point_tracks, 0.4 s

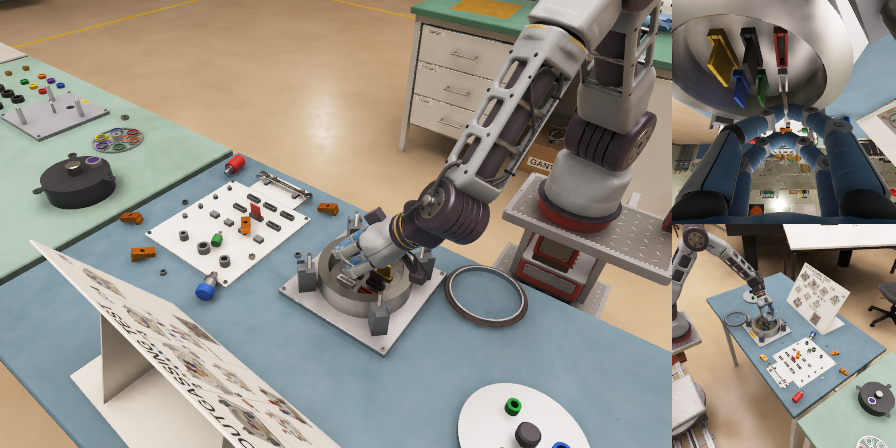R 21 58 831, -55 30 78, -60 51 -62, 0, tips 18 -5 147, 18 10 147, -18 4 146, -18 -7 146. Base. Camera 665, 2 -77 -64
0: (389.6, 237.1, 0.737)
1: (350.0, 252.2, 0.837)
2: (343.5, 258.2, 0.824)
3: (0.018, -0.005, 0.147)
4: (0.018, 0.010, 0.147)
5: (-0.018, 0.004, 0.146)
6: (-0.018, -0.007, 0.146)
base: (0.000, 0.000, 0.000)

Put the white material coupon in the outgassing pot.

0: (390.3, 242.4, 0.747)
1: (350.9, 256.7, 0.847)
2: (344.4, 262.5, 0.834)
3: (0.018, 0.005, 0.142)
4: (0.018, -0.006, 0.140)
5: (-0.018, -0.009, 0.139)
6: (-0.018, 0.005, 0.140)
